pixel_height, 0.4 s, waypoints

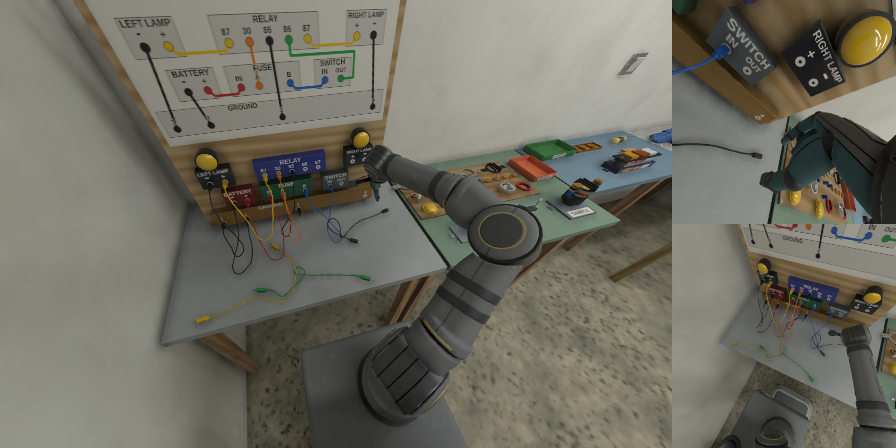R 138 502 595, 21 98 -1, 5 0 100, 31, tips 12 10 104, 12 69 106, 5 37 62. Base. Head -15 48. Camera 669, 0 74 67, 100 0 0

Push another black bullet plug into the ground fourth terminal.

R369198157499501491493t501507500i501493500m500500500 B500500500 E500500
